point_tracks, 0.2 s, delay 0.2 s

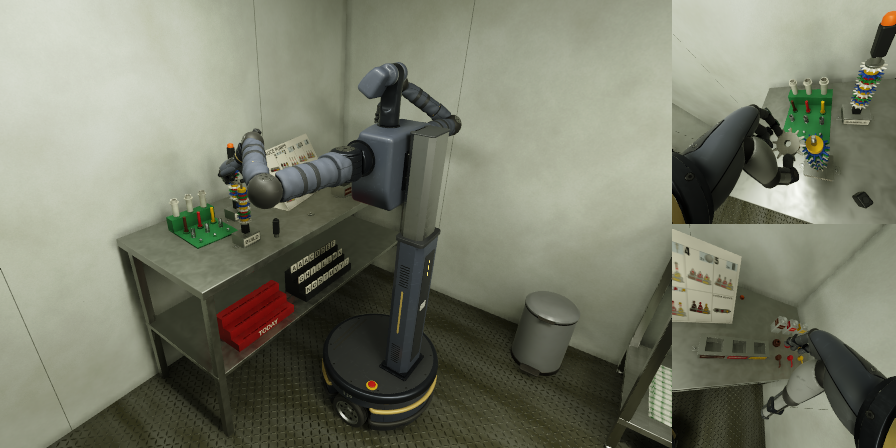R 223 -483 1889, -2 89 46, -38 -43 82, 96, tips 15 -12 123, 21 106 124, 4 106 125, -13 107 122, -28 104 102. L -370 -149 1454, 3 70 72, 99 7 -11, 20, tips 18 -22 107, 17 -70 108, 6 -45 62, -10 -43 56, -22 -42 51. Base. Camera 1613, 2 -89 -46
0: (383.3, 96.4, 1.834)
1: (387.4, 125.0, 1.841)
2: (375.9, 119.7, 1.936)
3: (0.015, -0.012, 0.123)
4: (0.021, 0.106, 0.124)
5: (0.004, 0.106, 0.125)
6: (-0.013, 0.107, 0.122)
7: (-0.028, 0.104, 0.102)
10: (227.7, 156.1, 1.368)
11: (240.2, 183.1, 1.452)
12: (229.7, 182.4, 1.456)
13: (0.018, -0.022, 0.107)
14: (0.017, -0.070, 0.108)
15: (0.006, -0.045, 0.062)
16: (-0.010, -0.043, 0.056)
17: (-0.022, -0.042, 0.051)
base: (0.000, 0.000, 0.000)

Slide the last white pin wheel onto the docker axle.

0: (383.3, 96.4, 1.834)
1: (387.4, 125.0, 1.841)
2: (375.8, 119.8, 1.937)
10: (229.9, 153.7, 1.399)
11: (241.2, 180.2, 1.482)
12: (234.9, 180.1, 1.485)
13: (0.017, -0.027, 0.105)
14: (0.018, -0.065, 0.106)
17: (-0.022, -0.042, 0.050)
